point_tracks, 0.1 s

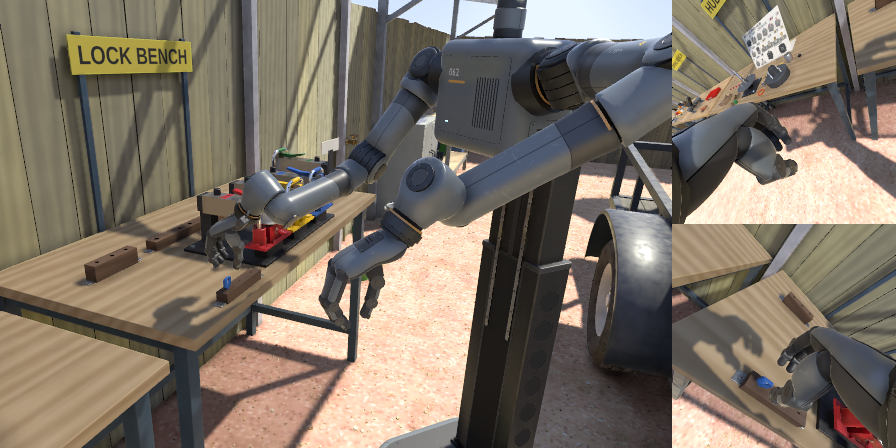R -263 91 1173, 0 91 42, -93 -15 34, 34, tips 17 21 124, 26 72 125, 6 72 125, -15 72 121. L 25 132 743, -3 94 33, 97 -6 25, 24, tips 17 -27 124, 25 -67 125, 6 -67 125, -14 -67 121. Base. Camera 1437, 3 -94 -33
0: (220.6, 215.4, 1.123)
1: (235.4, 263.0, 1.164)
2: (216.1, 258.9, 1.182)
3: (0.017, 0.021, 0.124)
4: (0.026, 0.072, 0.125)
5: (0.006, 0.072, 0.125)
6: (-0.015, 0.072, 0.121)
10: (355.0, 236.2, 0.704)
11: (365.4, 308.4, 0.749)
12: (337.7, 311.4, 0.737)
13: (0.017, -0.027, 0.124)
14: (0.025, -0.067, 0.125)
15: (0.006, -0.067, 0.125)
16: (-0.014, -0.067, 0.121)
base: (0.000, 0.000, 0.000)

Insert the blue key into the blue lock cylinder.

0: (220.5, 218.5, 1.124)
1: (234.0, 265.6, 1.167)
2: (217.2, 262.1, 1.183)
3: (0.017, 0.028, 0.124)
4: (0.026, 0.067, 0.125)
5: (0.006, 0.066, 0.125)
6: (-0.015, 0.067, 0.121)
10: (355.0, 236.1, 0.704)
11: (365.6, 308.3, 0.749)
12: (337.7, 311.3, 0.737)
14: (0.026, -0.068, 0.125)
16: (-0.015, -0.067, 0.121)
